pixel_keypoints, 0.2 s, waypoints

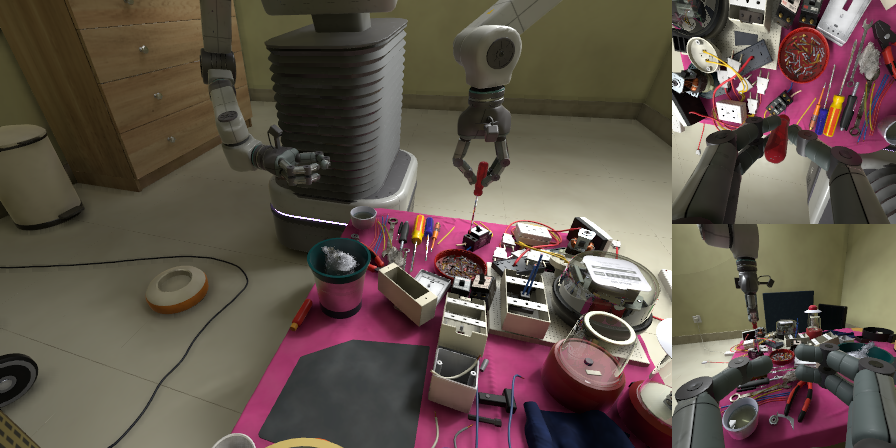R -28 -120 745, 88 24 -42, -48 49 -72, 21, tips 0 -20 129, 12 18 130, -12 19 130. L 294 -96 702, 14 83 53, -97 0 26, 5, tips 0 11 145, 12 -11 145, -12 -11 146. Camera 750, -4 -84 -55

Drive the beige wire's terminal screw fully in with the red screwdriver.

R442404500492411503481423497t500500500i500500500m500500500 L645347505635433503645433506t500482492i500516493m500515493
